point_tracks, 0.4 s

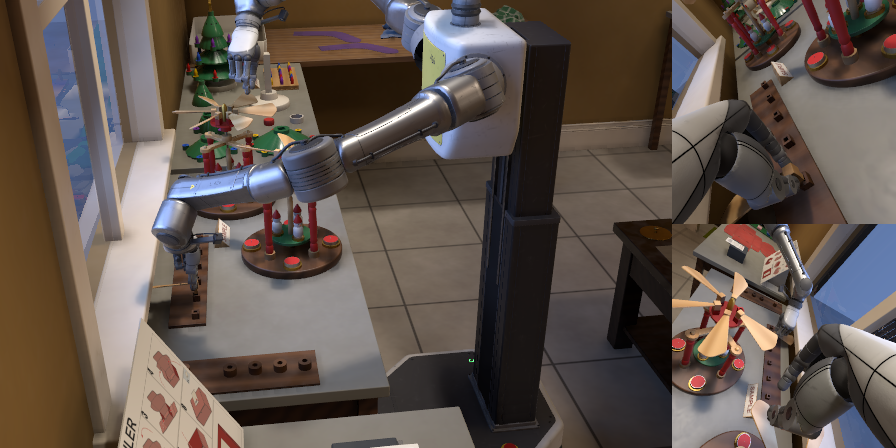R -223 -354 2065, 2 89 46, -23 46 -86, 10, tips 16 32 134, 17 69 136, 7 47 80, -11 44 71. L -324 130 1820, 1 89 46, 13 46 -88, 1, tips 16 -38 134, 17 -63 135, 7 -48 73, -11 -44 64. Base. Camera 1015, -2 -89 -47
0: (245.2, 39.2, 2.010)
1: (250.5, 83.6, 2.078)
2: (246.7, 87.2, 2.053)
3: (0.016, 0.032, 0.134)
4: (0.017, 0.069, 0.136)
5: (0.007, 0.047, 0.080)
6: (-0.011, 0.044, 0.071)
10: (187.0, 233.6, 1.764)
11: (192.2, 282.6, 1.811)
12: (192.5, 277.6, 1.829)
13: (0.016, -0.038, 0.134)
14: (0.017, -0.063, 0.135)
15: (0.007, -0.048, 0.073)
16: (-0.011, -0.044, 0.064)
base: (0.000, 0.000, 0.000)

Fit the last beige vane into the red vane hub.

0: (245.2, 39.3, 2.009)
1: (250.4, 83.8, 2.078)
2: (246.7, 87.3, 2.052)
10: (186.8, 232.4, 1.763)
11: (192.0, 281.2, 1.810)
12: (192.3, 276.6, 1.828)
13: (0.018, -0.049, 0.131)
14: (0.019, -0.053, 0.132)
15: (0.007, -0.048, 0.069)
16: (-0.011, -0.045, 0.061)
